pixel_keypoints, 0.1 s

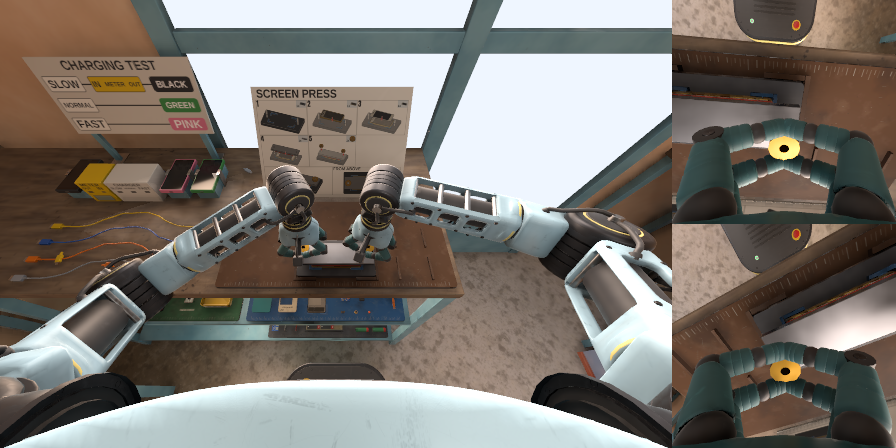R 78 66 602, 0 56 83, -91 -35 23, 0, tips 19 -3 109, 19 4 109, -19 6 108, -19 -2 108. L -78 68 605, 0 56 83, -100 6 -3, 0, tips 19 4 108, 19 -4 108, -19 -4 108, -19 4 107. Base. Head 0 56. Camera 595, 0 -56 -83

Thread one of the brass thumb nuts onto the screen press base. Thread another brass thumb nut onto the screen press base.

R537500510t500503497i500495497m500497498r500504497 L461500509t500496497i500507495m500506495r500494495 B500500500 E500500
